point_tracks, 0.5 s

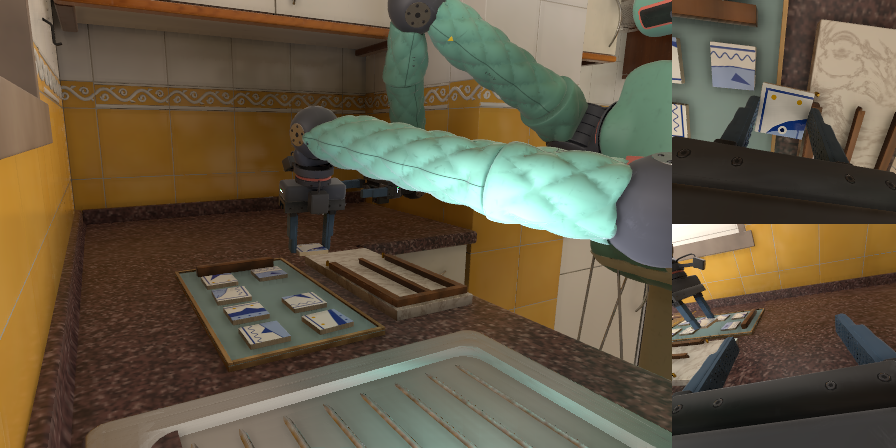R 42 -91 1193, -85 11 -51, -52 -24 82, 110. L -49 37 854, -7 92 38, 94 -7 35, 54. Camera 1189, 0 -98 -20
0: (387.6, 184.8, 1.254)
1: (365.5, 192.8, 1.140)
2: (338.0, 183.8, 1.246)
10: (312.0, 181.4, 0.808)
11: (327.2, 241.2, 0.867)
12: (289.3, 244.6, 0.841)

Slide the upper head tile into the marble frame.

0: (387.7, 184.8, 1.254)
1: (365.6, 192.8, 1.140)
2: (338.0, 183.7, 1.246)
10: (333.9, 178.4, 0.865)
11: (327.2, 234.4, 0.926)
12: (316.3, 241.7, 0.866)
